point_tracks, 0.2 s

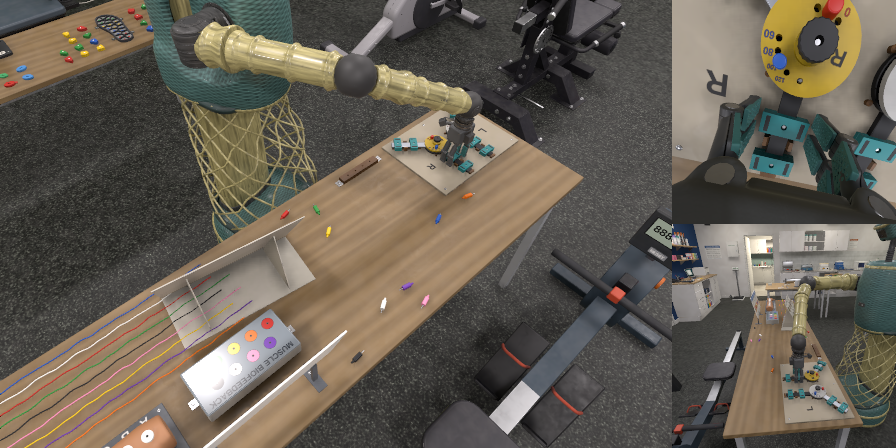R 434 -253 1715, -1 61 80, 76 -51 40, 68. Base. Camera 1232, 0 -61 -79
0: (460.1, 129.4, 1.619)
1: (444.7, 159.7, 1.697)
2: (460.5, 149.0, 1.732)
base: (0.000, 0.000, 0.000)

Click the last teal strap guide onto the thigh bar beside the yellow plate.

0: (460.0, 129.4, 1.619)
1: (444.4, 160.1, 1.696)
2: (460.9, 148.9, 1.733)
